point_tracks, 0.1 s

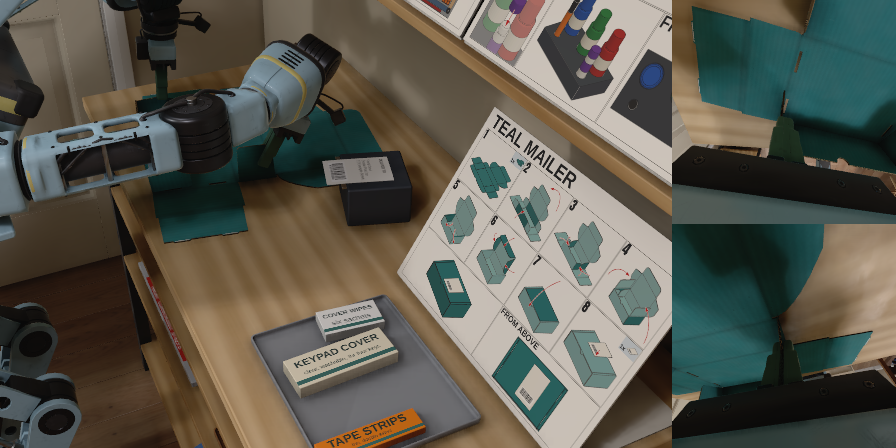R -130 -119 1529, -46 78 43, 25 57 -78, 2. L -343 -259 1654, -9 82 57, 27 57 -78, 0. Base. Camera 1667, 0 -81 -59
0: (292.1, 102.3, 1.478)
1: (262.4, 154.6, 1.538)
2: (264.6, 160.9, 1.521)
10: (159.0, 34.1, 1.586)
11: (161.4, 94.0, 1.646)
12: (160.3, 89.4, 1.662)
base: (0.000, 0.000, 0.000)

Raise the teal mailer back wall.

0: (292.6, 102.6, 1.479)
1: (263.0, 155.3, 1.538)
2: (265.0, 160.8, 1.522)
10: (158.8, 37.4, 1.590)
11: (160.7, 97.0, 1.650)
12: (159.6, 92.4, 1.665)
